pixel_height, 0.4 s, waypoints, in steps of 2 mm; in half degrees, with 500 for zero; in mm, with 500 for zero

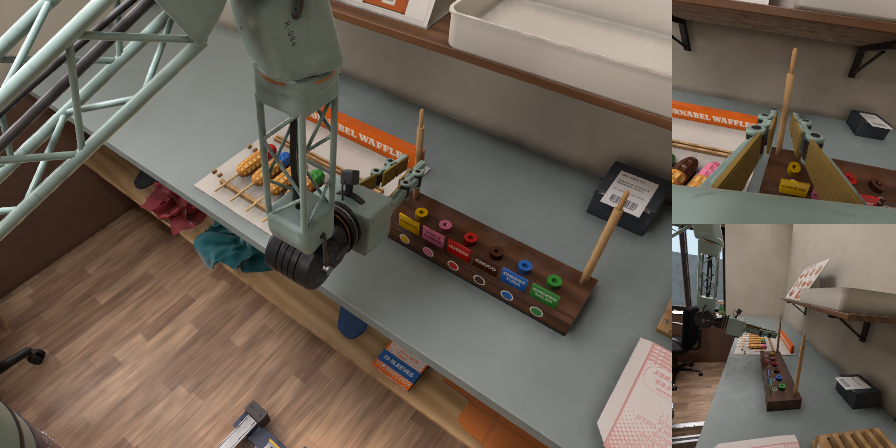R 99 684 765, 57 22 79, 82 -1 -58, 26. Camera 1622, -5 74 67, 100 7 0

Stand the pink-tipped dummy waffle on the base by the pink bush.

R393173472475501512517
